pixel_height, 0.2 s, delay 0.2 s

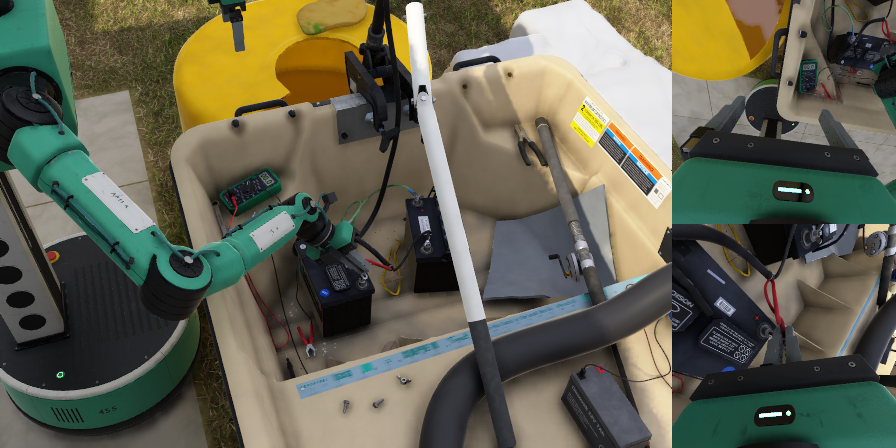R 48 1237 1020, 67 74 -9, 72 -68 -12, 6. L -227 856 1364, 0 100 0, 31 0 -95, 110. Camera 1436, -1 73 68, 100 1 0

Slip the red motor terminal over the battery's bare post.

R360264192496497478494 L232029580500500500500
